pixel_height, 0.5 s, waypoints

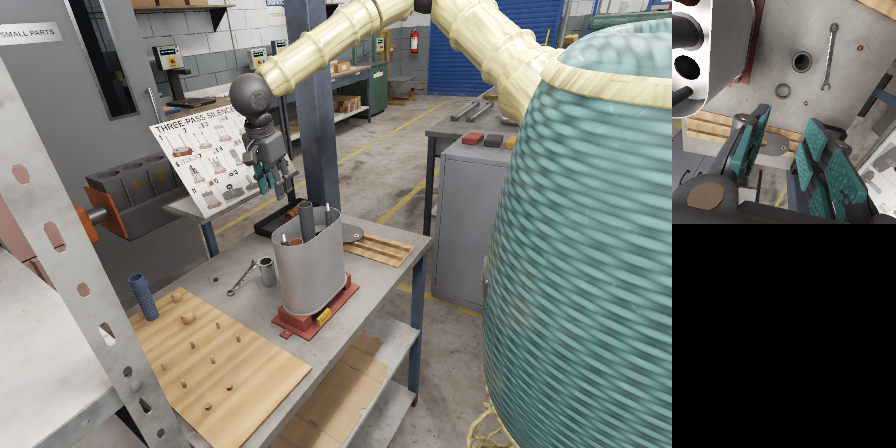R -176 345 820, 3 98 22, -83 -10 55, 41. Base. Camera 627, -4 49 87, 100 7 0

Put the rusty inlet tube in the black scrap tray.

R287193325476501503500 B500500500
